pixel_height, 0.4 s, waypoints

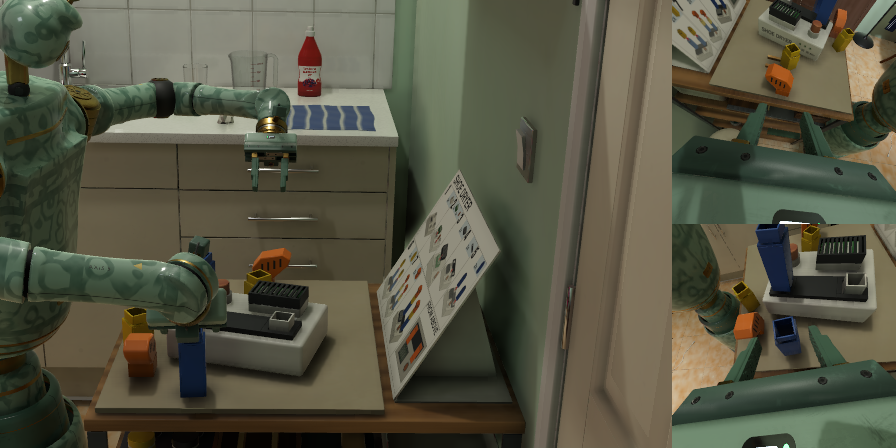R -208 649 1303, -9 64 76, 99 0 12, 67. L -128 618 1906, 1 63 -78, -100 0 -1, 48. Base. Camera 794, 1 35 94, 100 -2 0

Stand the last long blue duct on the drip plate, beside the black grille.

R191356069499500500500 L268184176 B500500500
